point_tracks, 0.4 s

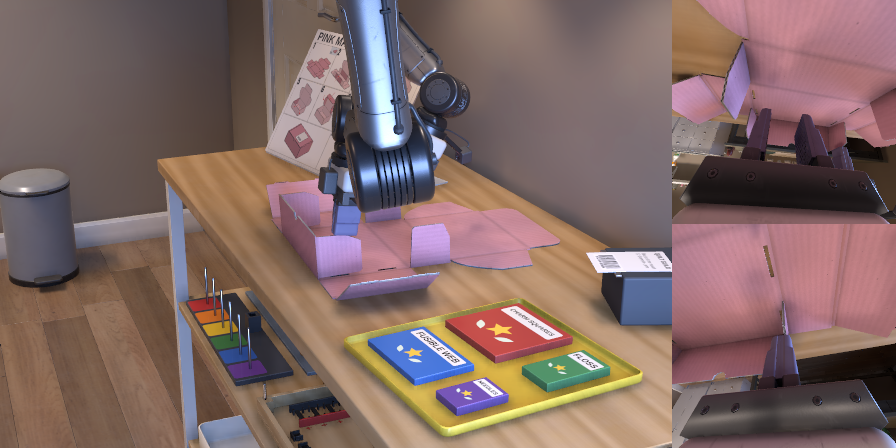R 14 5 1635, -12 95 30, 30 32 -90, 0. L 110 -71 1821, -45 87 17, 29 33 -90, 32. Base. Camera 645, -1 -94 -34
0: (353.1, 152.5, 1.598)
1: (342.1, 223.9, 1.644)
2: (345.9, 228.0, 1.626)
10: (429.8, 121.8, 1.801)
11: (403.0, 187.0, 1.798)
12: (392.7, 178.4, 1.845)
base: (0.000, 0.000, 0.000)

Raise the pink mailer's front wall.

0: (352.7, 154.4, 1.598)
1: (341.6, 225.8, 1.643)
2: (345.4, 229.9, 1.625)
10: (456.0, 125.2, 1.882)
11: (415.4, 176.9, 1.862)
12: (405.2, 169.0, 1.909)
